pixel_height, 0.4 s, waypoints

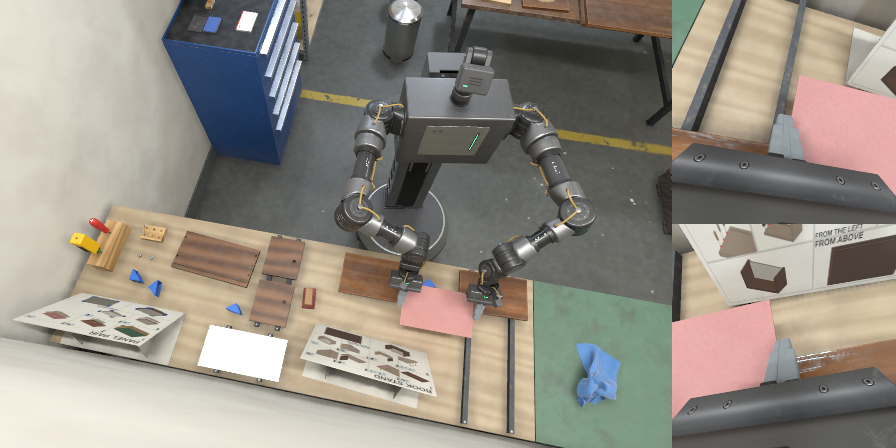R 250 1411 306, -12 80 -59, -98 -1 18, 0. L 522 1411 257, -10 80 -60, -98 1 17, 0. Base. Camera 1518, 1 92 40, 100 -1 0

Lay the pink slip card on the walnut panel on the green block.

R378288110500500499501 L451301110500501501501 B500500500
